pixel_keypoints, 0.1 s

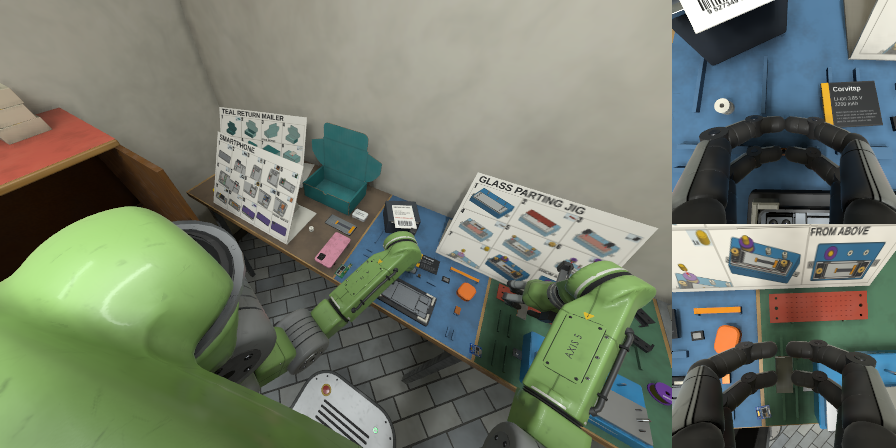R 496 210 590, 21 40 89, 83 40 -38, 8, tips 18 -14 129, 18 10 128, -18 15 131, -18 -15 131. L 229 125 783, 27 24 93, 84 41 -35, 0, tips 18 7 131, 18 -7 131, -18 -9 132, -18 9 132. Base. Camera 696, 0 -65 -76

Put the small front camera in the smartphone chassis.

R715610500682614497690620503t500500501i500500501m500495497r500505497 L564545494569554492560548497t500500498i500502498m500504497r500496497 B500500500
